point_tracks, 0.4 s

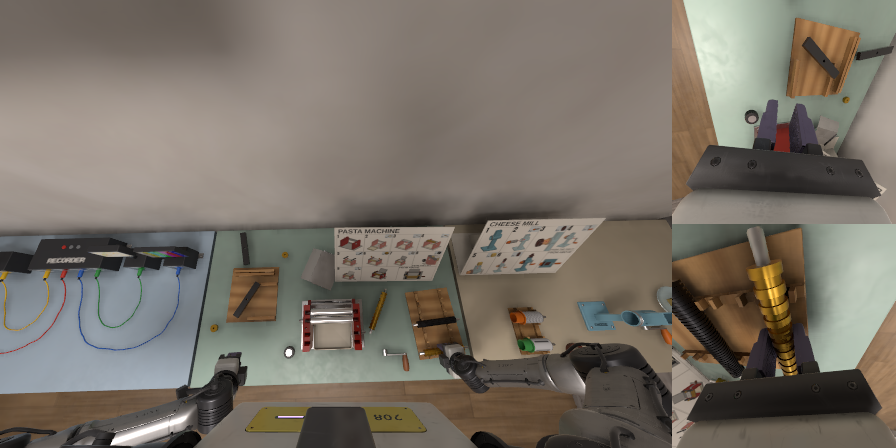R 409 480 848, -2 16 99, 12 98 -16, 24. L -305 409 669, -21 3 98, 5 -100 5, 18. Base. Head 0 69. Camera 1876, 0 -36 -93
0: (461.4, 364.5, 0.729)
1: (441.9, 343.7, 0.851)
2: (444.1, 356.1, 0.844)
10: (221.3, 387.5, 0.551)
11: (233.3, 353.4, 0.670)
12: (232.4, 366.6, 0.668)
base: (0.000, 0.000, 0.000)
head: (0.002, 1.200)

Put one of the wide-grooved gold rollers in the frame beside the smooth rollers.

0: (465.3, 366.7, 0.697)
1: (445.1, 348.2, 0.817)
2: (446.2, 354.2, 0.814)
10: (221.4, 387.4, 0.552)
11: (233.4, 353.4, 0.670)
12: (232.5, 366.5, 0.668)
head: (0.005, 1.200)
